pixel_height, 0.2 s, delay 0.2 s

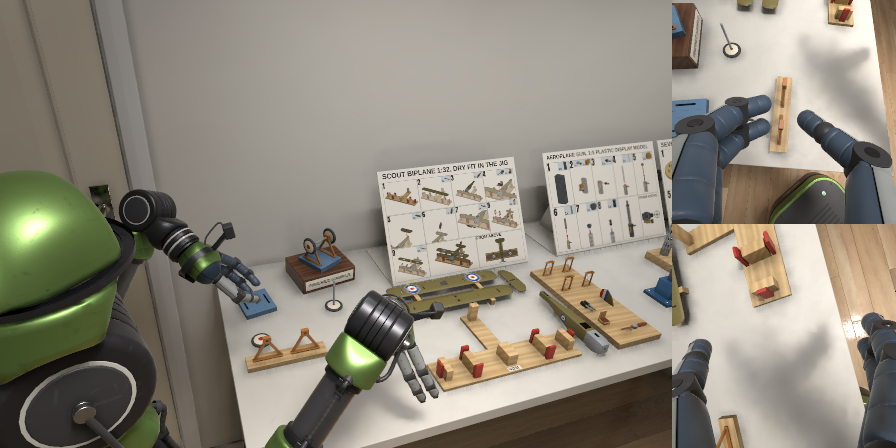R 151 607 639, 43 86 27, 14 24 -96, 126, tips 0 -75 146, 12 74 147, -12 74 147. L -153 539 733, 67 71 23, 32 0 -95, 23, tips 0 21 145, 12 -19 146, -12 -19 146. Base. Camera 728, 1 47 88, 100 -2 0

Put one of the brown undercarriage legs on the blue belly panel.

R412368087i500500500 L251304154500500500501t500500500i500500500m500500500 B500500500
